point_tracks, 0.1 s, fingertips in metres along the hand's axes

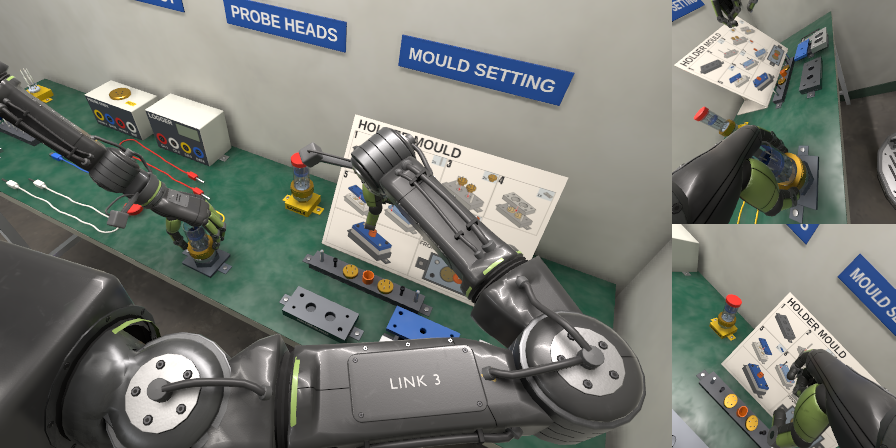R 68 -22 721, -2 68 73, 26 -71 66, 28, tips 16 17 106, 16 76 108, 6 44 74, -10 41 66, -21 39 59. L -292 42 872, -2 69 72, -99 8 -10, 49, tips 14 -18 124, 21 -81 126, 4 -82 126, -12 -75 122, -28 -77 109. Camera 738, 2 -68 -73
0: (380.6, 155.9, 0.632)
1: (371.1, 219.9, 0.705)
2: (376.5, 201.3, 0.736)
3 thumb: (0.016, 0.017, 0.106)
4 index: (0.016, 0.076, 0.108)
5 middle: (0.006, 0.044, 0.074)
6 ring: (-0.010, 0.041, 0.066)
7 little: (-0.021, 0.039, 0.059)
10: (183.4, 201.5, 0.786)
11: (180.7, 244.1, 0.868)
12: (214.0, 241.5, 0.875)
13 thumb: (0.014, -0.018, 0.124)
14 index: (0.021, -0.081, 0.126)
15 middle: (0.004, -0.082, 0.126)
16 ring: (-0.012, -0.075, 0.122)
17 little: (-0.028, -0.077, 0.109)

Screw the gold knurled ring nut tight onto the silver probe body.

0: (380.7, 155.9, 0.632)
1: (371.1, 220.0, 0.705)
2: (376.6, 201.3, 0.736)
4 index: (0.016, 0.077, 0.108)
7 little: (-0.021, 0.040, 0.059)
10: (183.4, 201.7, 0.786)
11: (180.6, 244.6, 0.868)
12: (213.1, 241.8, 0.876)
13 thumb: (0.014, -0.017, 0.124)
14 index: (0.021, -0.082, 0.126)
16 ring: (-0.013, -0.075, 0.122)
17 little: (-0.028, -0.078, 0.109)
